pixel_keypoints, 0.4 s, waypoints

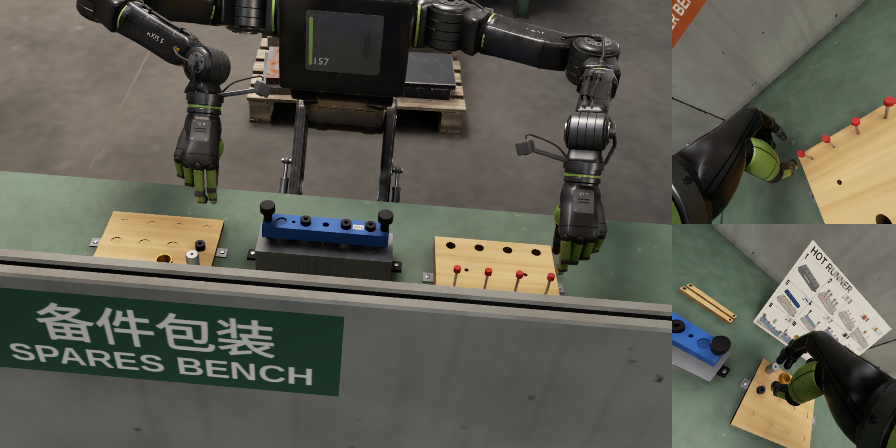R -229 -64 1386, -4 74 67, -8 67 -74, 27, tips 15 26 124, 24 68 125, 6 68 126, -10 40 66, -21 39 59. L 391 59 1321, -4 74 67, 8 -67 74, 20, tips 15 -22 125, 15 -72 125, 6 -43 75, -10 -40 66, -22 -39 60. Base. Camera 1869, 4 -73 -68

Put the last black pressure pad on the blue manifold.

R354395523362461520357482523t500499500i500501500m500500500r500500500l500500500 L738472500719535501722562498t500500500i499499500m500500500r500500499l501500500 B500500500
